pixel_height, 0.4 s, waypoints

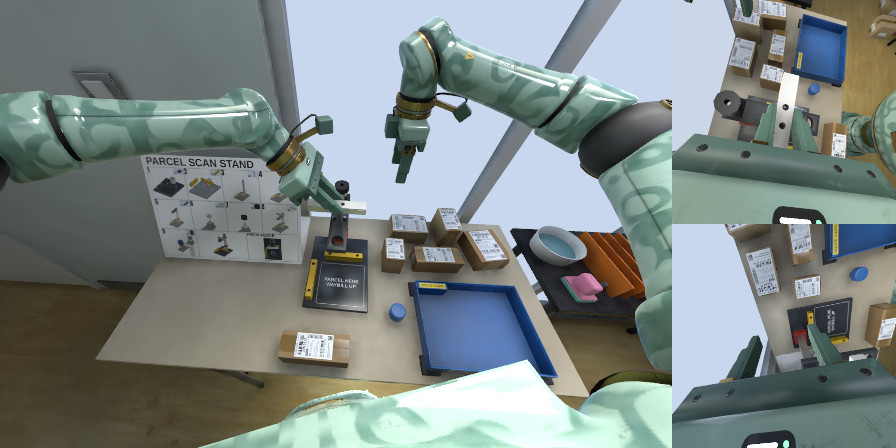R 143 306 429, 0 100 -1, -6 -1 -100, 64. L 1 321 328, 63 77 -6, -9 0 -100, 21. Base. Head -12 49. Camera 592, 0 76 65, 100 0 0

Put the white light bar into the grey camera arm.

R398167287500500500500 L339205258501500499479 B500500500
